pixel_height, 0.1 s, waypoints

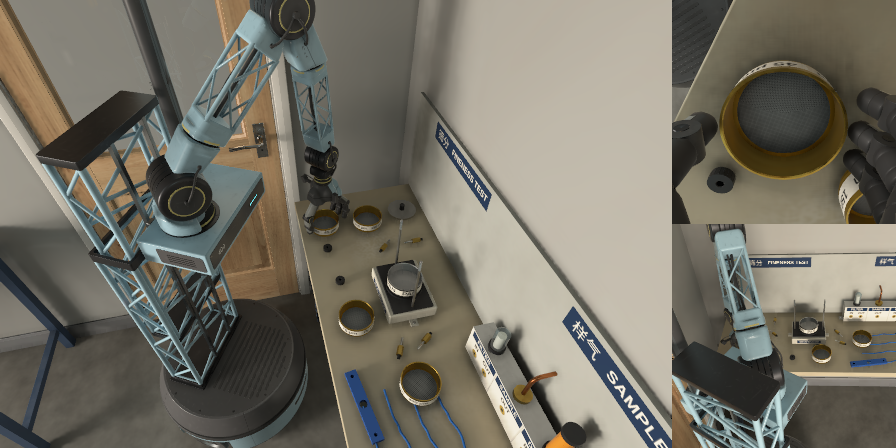R -62 1048 1060, 0 100 0, 72 0 70, 113, tips 0 -70 176, 30 68 178, 0 67 178, -30 68 178. Base. Camera 1093, -1 71 70, 100 2 0

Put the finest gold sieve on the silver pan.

R324220036500500500503t500499501i500500500m500501500r500499500 B501500500
